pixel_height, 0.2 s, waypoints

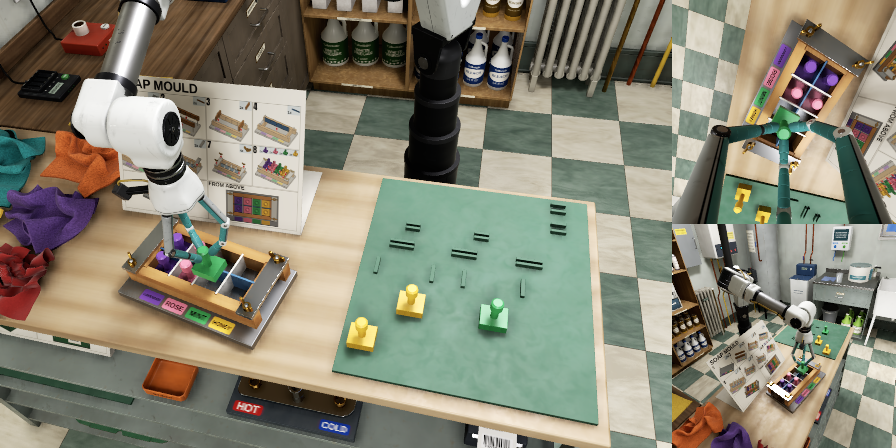R -287 769 596, 1 100 2, 44 -2 90, 16, tips 0 -14 198, 12 7 198, -12 7 198. Base. Camera 914, -5 76 64, 100 6 0

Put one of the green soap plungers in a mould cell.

R200254132500501500496t500519493i473486488m526485488 B500500500
